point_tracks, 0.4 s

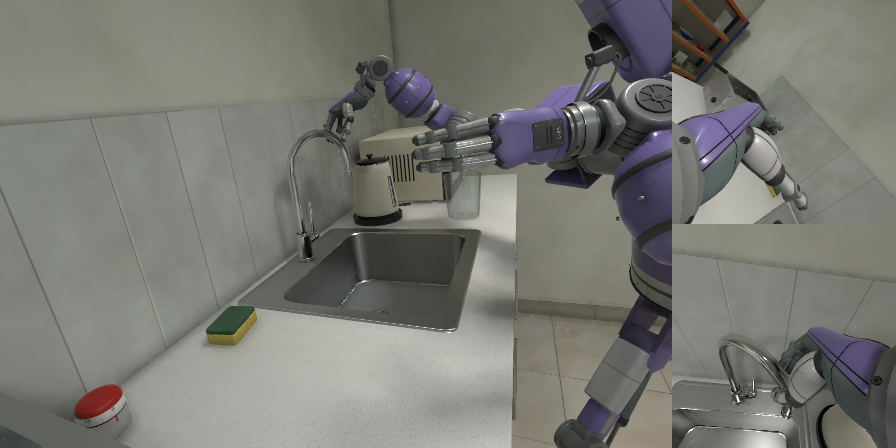R 4 -251 1065, -14 99 -5, -77 -8 63, 30, tips 15 25 124, 23 71 125, 6 70 124, -10 41 65. L 147 -114 494, -71 -1 70, 68 -26 69, 96, tips 15 12 123, 21 -106 124, 4 -106 125, -13 -107 122. Camera 573, -14 -95 -29
0: (342.4, 96.5, 1.071)
1: (343.3, 136.0, 1.049)
2: (329.9, 137.2, 1.081)
3: (0.015, 0.025, 0.124)
4: (0.023, 0.071, 0.125)
5: (0.006, 0.070, 0.124)
6: (-0.010, 0.041, 0.065)
10: (542.5, 123.1, 0.410)
11: (462.7, 134.9, 0.534)
12: (421.5, 143.6, 0.455)
13: (0.015, 0.012, 0.123)
14: (0.021, -0.106, 0.124)
15: (0.004, -0.106, 0.125)
16: (-0.013, -0.107, 0.122)

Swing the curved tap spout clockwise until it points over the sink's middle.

0: (342.3, 96.7, 1.071)
1: (339.7, 136.5, 1.057)
2: (333.1, 137.1, 1.073)
3: (0.016, 0.040, 0.120)
4: (0.023, 0.061, 0.124)
5: (0.006, 0.062, 0.123)
6: (-0.010, 0.041, 0.061)
10: (542.4, 123.2, 0.410)
11: (462.7, 134.9, 0.534)
12: (421.4, 143.7, 0.455)
